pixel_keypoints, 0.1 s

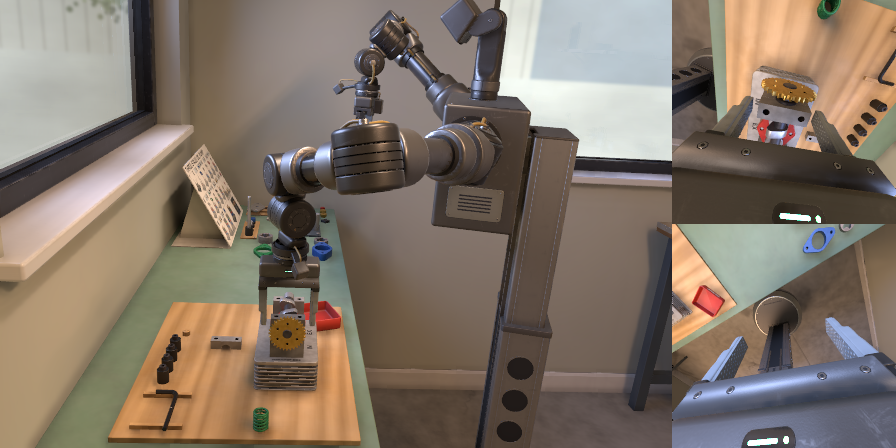R 76 -232 1614, -6 95 30, 22 -28 94, 110. L -93 181 1126, -6 95 30, -100 -4 -7, 82. Base. Camera 1533, 6 -95 -30

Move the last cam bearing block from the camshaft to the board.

R530308500 L453552500432638501471639499 B500500500
